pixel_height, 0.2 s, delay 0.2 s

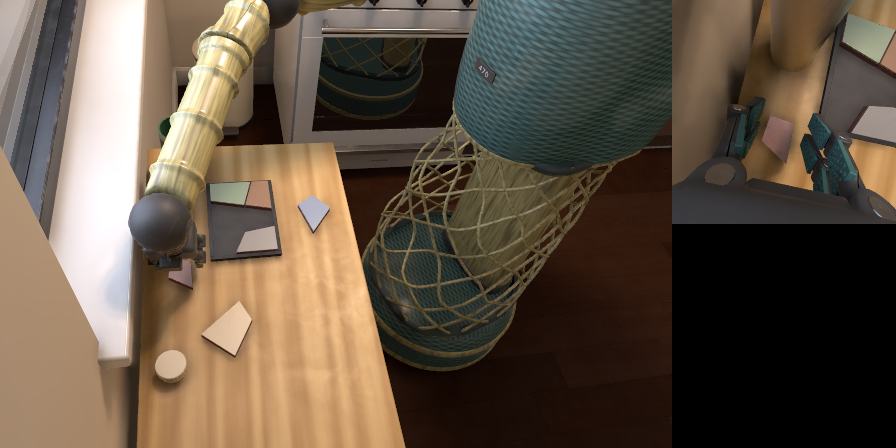R -183 877 574, -4 92 38, 99 -1 13, 59. Camera 925, 10 79 60, 99 -12 0

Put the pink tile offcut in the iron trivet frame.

R178253046500500500500
